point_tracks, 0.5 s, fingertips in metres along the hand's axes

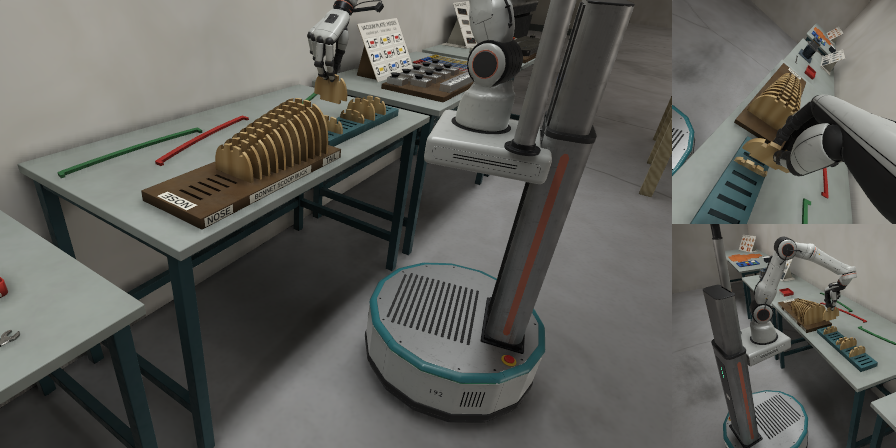R -16 -494 1515, -5 84 54, -56 42 -71, 3, tips 21 55 176, 34 78 178, 8 79 178, -14 59 81, -31 58 73. Base. Camera 1381, 6 -86 -51
0: (332.1, 34.3, 1.450)
1: (332.2, 72.4, 1.523)
2: (328.3, 73.7, 1.506)
3 thumb: (0.021, 0.055, 0.176)
4 index: (0.034, 0.078, 0.178)
5 middle: (0.008, 0.079, 0.178)
6 ring: (-0.014, 0.059, 0.081)
7 little: (-0.031, 0.058, 0.073)
base: (0.000, 0.000, 0.000)

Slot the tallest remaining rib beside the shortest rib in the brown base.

0: (312.8, 15.3, 1.337)
1: (313.6, 57.5, 1.409)
2: (309.6, 58.6, 1.395)
3 thumb: (0.023, 0.070, 0.172)
4 index: (0.032, 0.071, 0.176)
5 middle: (0.008, 0.073, 0.175)
6 ring: (-0.014, 0.060, 0.079)
7 little: (-0.030, 0.059, 0.072)
